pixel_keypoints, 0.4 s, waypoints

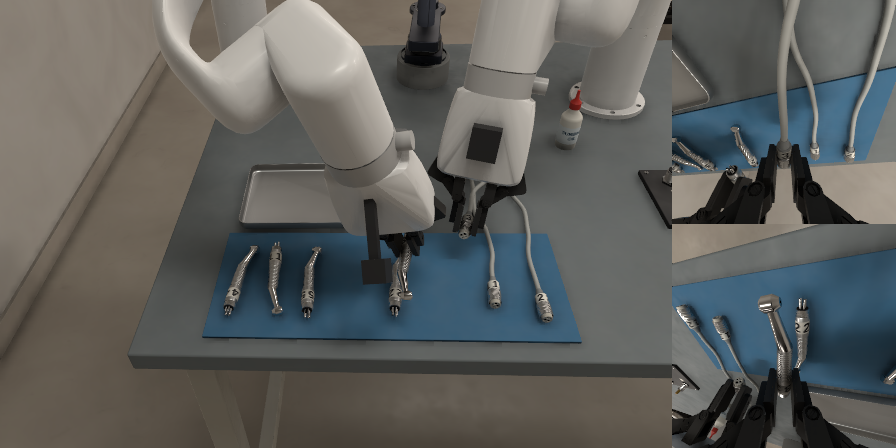R 80 14 686, 35 54 77, -93 9 35, 14. L 166 -15 718, -12 91 41, 95 22 -22, 15. Camera 1376, -4 -74 -67

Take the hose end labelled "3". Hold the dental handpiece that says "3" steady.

R565446506620534485603538483 L653325523641466525625461520
